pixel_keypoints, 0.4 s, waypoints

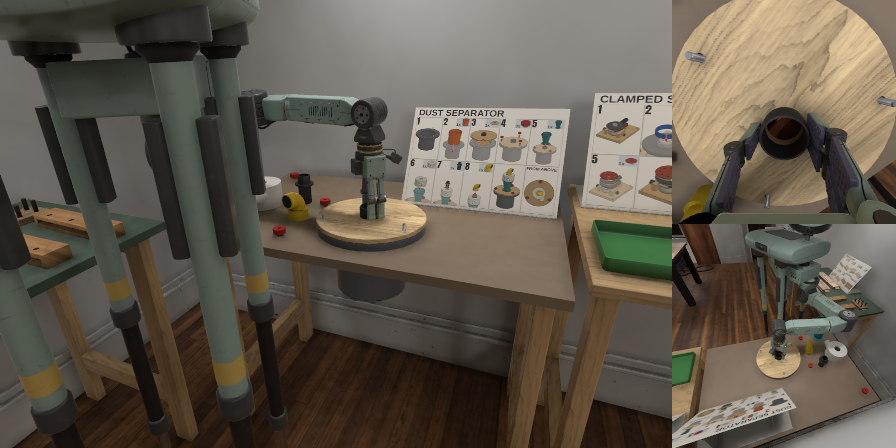R 92 -41 1058, 5 92 39, 31 36 -88, 57. Base. Camera 437, -5 -92 -40

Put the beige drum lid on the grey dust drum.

R533409500527466508541484492
